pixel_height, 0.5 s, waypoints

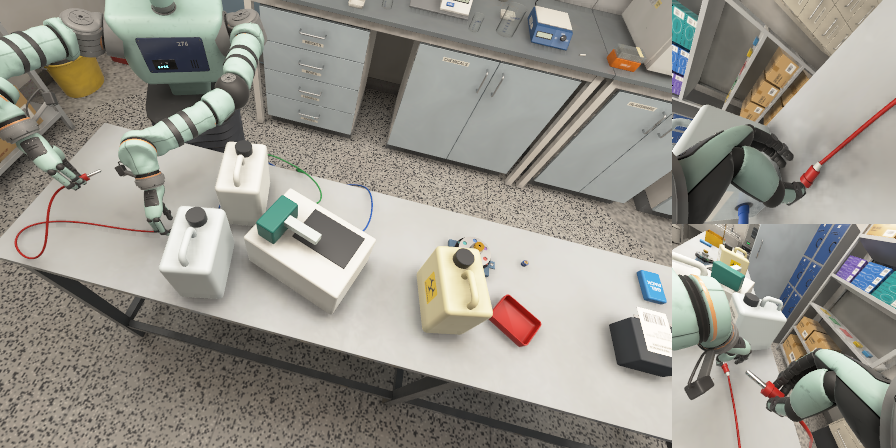R -514 650 484, 19 98 10, 54 -2 -84, 10, tips 13 29 105, 19 51 106, 6 52 105. L -360 804 469, 20 98 3, -14 0 99, 29, tips 13 -19 104, 20 -59 106, 5 -60 105. Base. Camera 853, 9 85 52, 99 -11 0

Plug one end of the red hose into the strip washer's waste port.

R076177203500500500490t502514495i499490497m500495498 L172230010500503500499t500500500i500500500m500500500 B500500500
